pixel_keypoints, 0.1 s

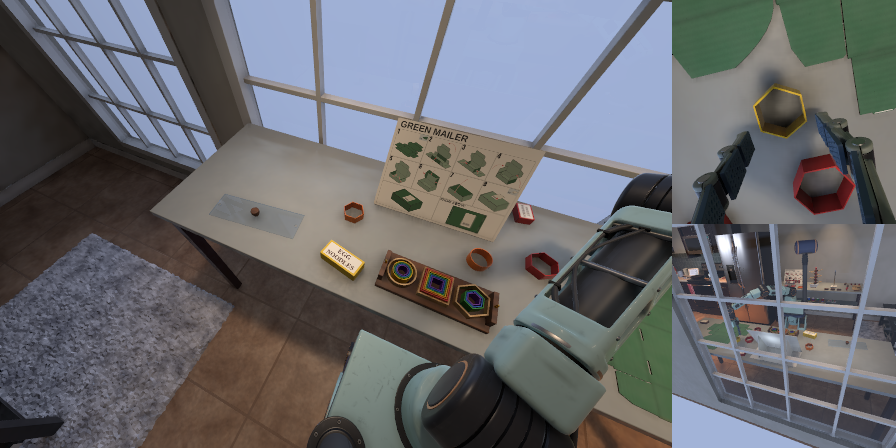R 746 112 705, -1 57 82, -38 76 -53, 74. Base. Camera 710, 0 -57 -82

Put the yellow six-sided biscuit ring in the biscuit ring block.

R801527500756538500760579500 B500500500
